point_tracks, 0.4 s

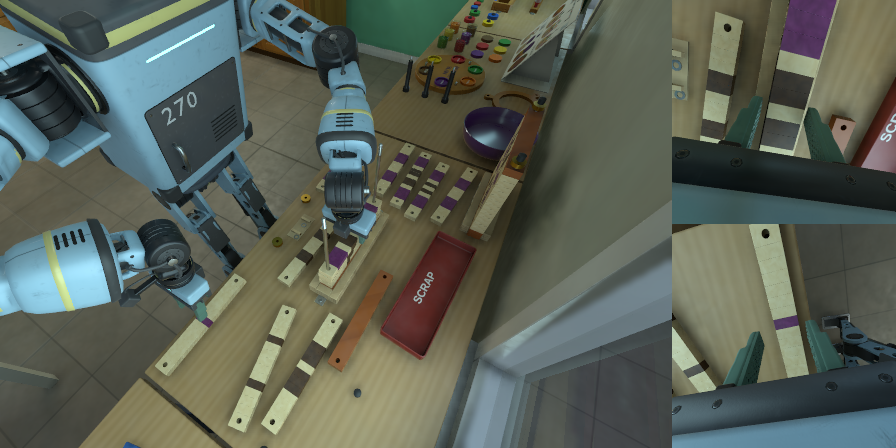R -316 185 672, -9 71 69, -86 -41 31, 48. L 40 25 764, 11 42 90, 86 41 -30, 48. Base. Camera 733, -2 -58 -81
0: (176.4, 274.8, 0.588)
1: (202.4, 315.2, 0.661)
2: (180.3, 299.8, 0.682)
10: (347.4, 210.7, 0.656)
11: (363.2, 238.6, 0.753)
12: (339.3, 227.1, 0.774)
base: (0.000, 0.000, 0.000)

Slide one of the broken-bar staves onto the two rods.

0: (176.6, 274.9, 0.588)
1: (202.5, 315.3, 0.661)
2: (180.4, 299.8, 0.682)
10: (343.7, 185.5, 0.649)
11: (360.2, 217.0, 0.746)
12: (336.2, 206.0, 0.767)
